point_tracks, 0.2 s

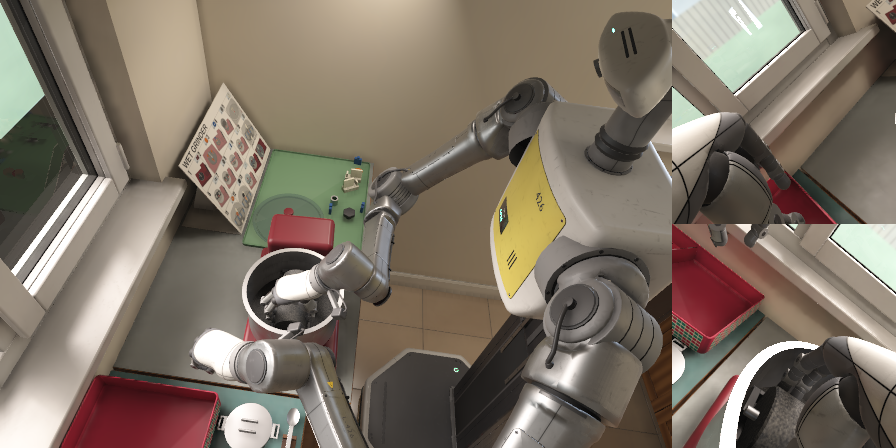R -104 212 1008, -9 65 76, -99 -13 -1, 64, tips 12 11 134, 26 91 136, 7 91 136, -11 46 60. L -225 265 845, -23 57 79, 86 50 -10, 14, tips 15 -29 134, 16 -72 136, 7 -47 80, -11 -43 71. Base. Camera 1101, 8 -65 -76
0: (290.2, 287.3, 0.918)
1: (307.7, 317.8, 1.009)
2: (271.4, 313.2, 1.008)
3: (0.012, 0.011, 0.134)
4: (0.026, 0.091, 0.136)
5: (0.007, 0.091, 0.136)
6: (-0.011, 0.046, 0.060)
10: (219.7, 338.3, 0.750)
11: (225.4, 365.6, 0.843)
12: (210.6, 356.2, 0.846)
13: (0.015, -0.029, 0.134)
14: (0.016, -0.072, 0.136)
15: (0.007, -0.047, 0.080)
16: (-0.011, -0.043, 0.071)
base: (0.000, 0.000, 0.000)

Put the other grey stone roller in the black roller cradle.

0: (290.4, 291.4, 0.931)
1: (304.4, 320.8, 1.022)
2: (275.0, 317.0, 1.021)
3: (0.014, 0.044, 0.128)
4: (0.024, 0.076, 0.134)
5: (0.006, 0.075, 0.132)
10: (219.8, 338.1, 0.750)
11: (225.4, 365.6, 0.843)
12: (210.6, 356.2, 0.846)
14: (0.016, -0.071, 0.135)
